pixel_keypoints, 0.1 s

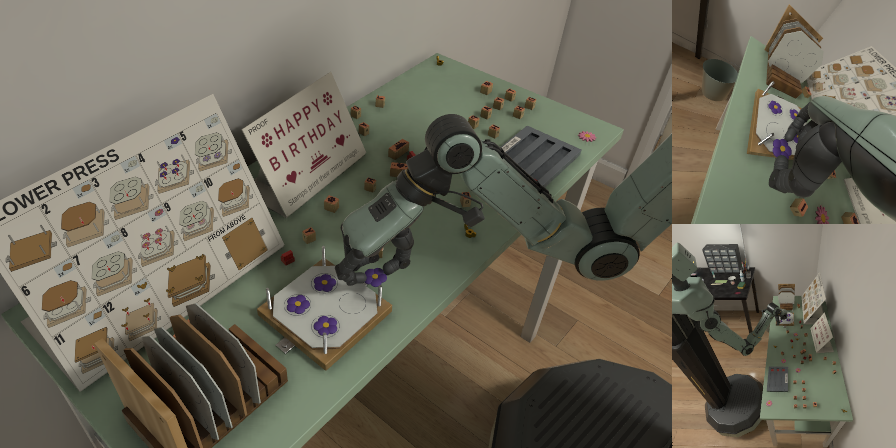R 62 87 1025, -1 69 72, -93 27 -27, 16, tips 22 31 129, 23 81 130, 8 53 81, -14 49 72. Base. Camera 823, -1 -72 -69

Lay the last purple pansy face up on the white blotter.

R527512488531582489515593487t500501499i500498499m500500500r500500501
